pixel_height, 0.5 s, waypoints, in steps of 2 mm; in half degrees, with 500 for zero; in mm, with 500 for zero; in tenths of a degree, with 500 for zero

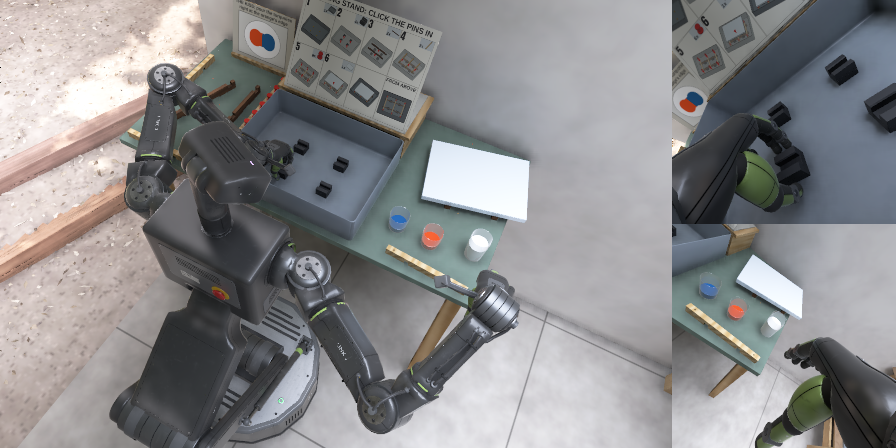R 358 994 457, 0 100 0, 46 0 89, 96, tips 15 -12 123, 21 106 124, 4 106 125, -13 107 122, -28 104 102. L -97 1175 962, 4 99 11, -42 12 -90, 47, tips 15 -16 125, 24 -77 126, 6 -79 126, -10 -42 59, -22 -41 53. Base. Camera 2002, 5 84 55, 100 -6 0

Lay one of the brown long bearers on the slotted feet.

L280161429499496500480t501482496i499510498m500510497r500501506l501501506 B500500500
